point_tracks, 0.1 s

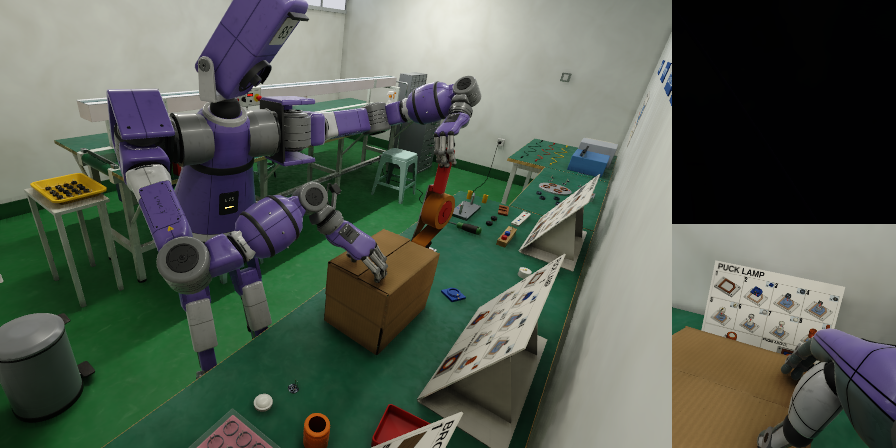R 76 100 928, 25 69 68, 77 29 -57, 72, tips 17 4 124, 21 91 126, 4 92 125, -11 92 121. L 310 -174 1075, 6 98 20, 68 -18 71, 16, tips 14 -27 124, 21 -57 125, 4 -58 125, -12 -49 119. Base. Camera 1522, 8 -88 -46
0: (356.0, 230.5, 0.847)
1: (351.3, 257.2, 0.955)
2: (381.9, 270.4, 0.902)
3: (0.017, 0.004, 0.124)
4: (0.021, 0.091, 0.126)
5: (0.004, 0.092, 0.125)
6: (-0.011, 0.092, 0.121)
10: (444.3, 117.9, 1.051)
11: (447.4, 161.2, 1.088)
12: (441.4, 162.0, 1.062)
13: (0.014, -0.027, 0.124)
14: (0.021, -0.057, 0.125)
15: (0.004, -0.058, 0.125)
16: (-0.012, -0.049, 0.119)
base: (0.000, 0.000, 0.000)

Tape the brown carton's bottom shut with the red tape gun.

0: (356.0, 233.4, 0.849)
1: (350.7, 259.1, 0.958)
2: (381.4, 273.1, 0.906)
3: (0.015, 0.003, 0.124)
5: (0.004, 0.091, 0.125)
6: (-0.012, 0.092, 0.121)
10: (443.9, 119.9, 1.055)
11: (445.7, 163.2, 1.086)
12: (442.2, 163.7, 1.071)
13: (0.014, -0.059, 0.112)
14: (0.020, -0.043, 0.120)
15: (0.005, -0.044, 0.118)
